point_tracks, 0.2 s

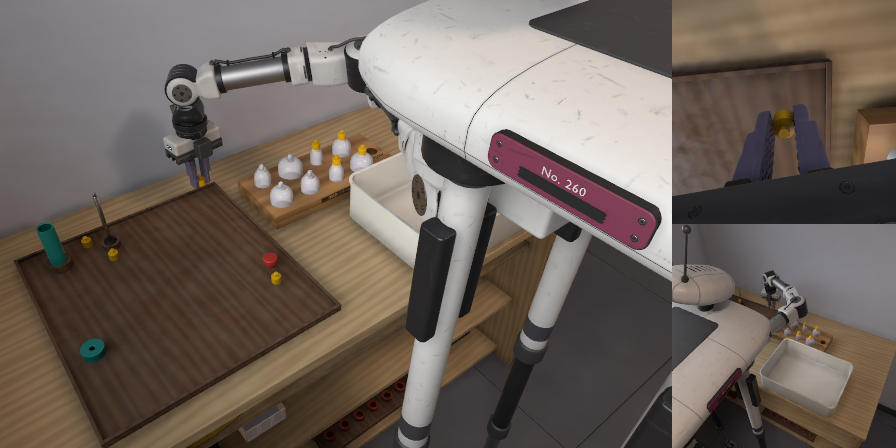R -299 -99 1211, -2 76 64, 70 -45 55, 18. Base. Camera 1528, 1 -77 -64
0: (190.8, 130.8, 1.133)
1: (191.8, 181.8, 1.200)
2: (206.2, 174.8, 1.221)
base: (0.000, 0.000, 0.000)

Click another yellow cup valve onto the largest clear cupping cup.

0: (212.3, 116.6, 1.131)
1: (214.0, 167.8, 1.200)
2: (224.6, 162.7, 1.216)
